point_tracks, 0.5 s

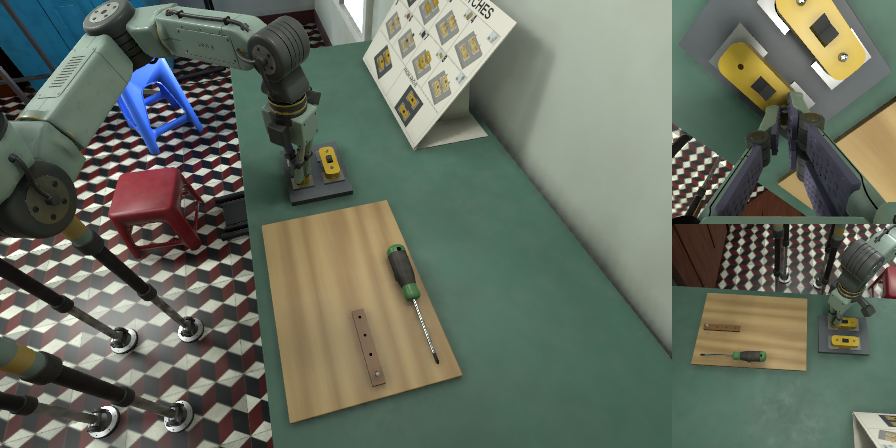R -76 -112 696, 3 58 81, 86 39 -31, 6. Camera 552, -2 -59 -81
0: (289.9, 119.6, 0.599)
1: (292.7, 166.2, 0.700)
2: (303.2, 170.6, 0.692)

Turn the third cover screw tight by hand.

0: (291.2, 119.8, 0.598)
1: (289.1, 168.8, 0.696)
2: (309.1, 168.6, 0.694)
